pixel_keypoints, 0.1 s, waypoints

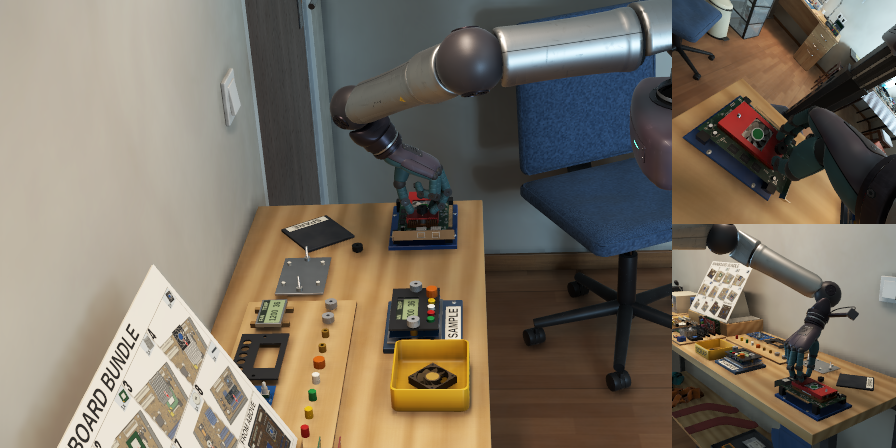R 155 -32 2000, 8 90 44, 100 -9 2, 26, tips 15 26 124, 24 67 126, 6 68 125, -10 40 66, -22 39 59. Base. Camera 1756, -8 -89 -44

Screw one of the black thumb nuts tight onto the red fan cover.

R581381499576477494591466505t500506499i500496499m500497499r500501500l501500500 B500500500
